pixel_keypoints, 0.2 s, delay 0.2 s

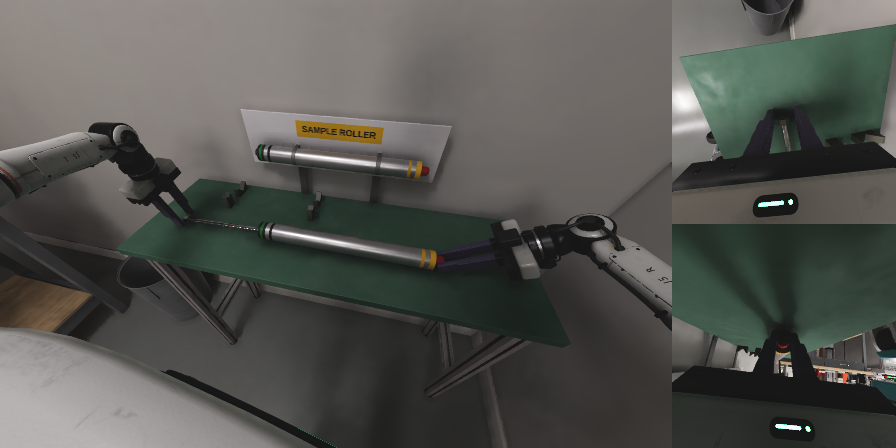R 265 92 554, -80 28 54, -23 68 -70, 23. L -462 -23 680, 3 62 79, 23 -77 59, 36. Base. Camera 479, 0 -71 -70

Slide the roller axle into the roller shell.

R663538500604547493606562507 L325444497 B500500500
